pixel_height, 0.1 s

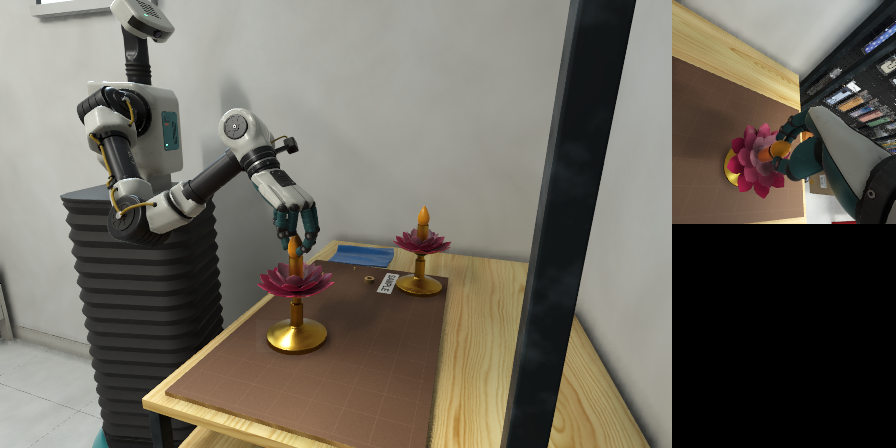R -70 209 638, 1 100 1, 80 0 -60, 22, tips 14 28 124, 24 65 125, 7 65 125, -10 41 57, -21 41 52. Base. Camera 407, 0 26 97, 100 -1 0

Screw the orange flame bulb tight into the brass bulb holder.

R295243198500556501485t504510498i499495499m500496499r499501499l500501499 B500500500
